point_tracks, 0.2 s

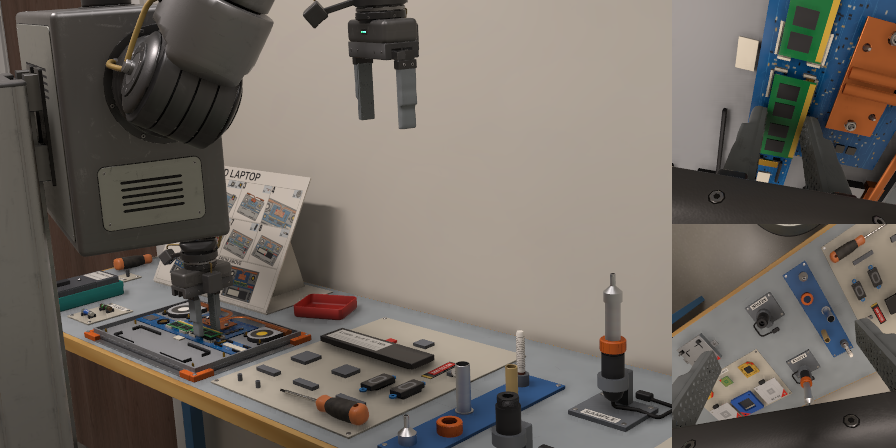R 64 -141 1313, 6 97 23, -39 -19 90, 110. L -248 198 1965, 7 97 22, 73 -20 65, 29. Base. Camera 1457, -6 -97 -23
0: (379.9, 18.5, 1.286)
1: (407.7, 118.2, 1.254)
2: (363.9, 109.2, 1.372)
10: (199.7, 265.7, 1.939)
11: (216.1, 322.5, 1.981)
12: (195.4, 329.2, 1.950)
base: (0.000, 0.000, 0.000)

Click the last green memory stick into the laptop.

0: (380.0, 18.5, 1.285)
1: (407.8, 118.3, 1.254)
2: (364.0, 109.2, 1.371)
10: (199.3, 267.4, 1.939)
11: (209.7, 326.1, 1.972)
12: (201.2, 328.9, 1.959)
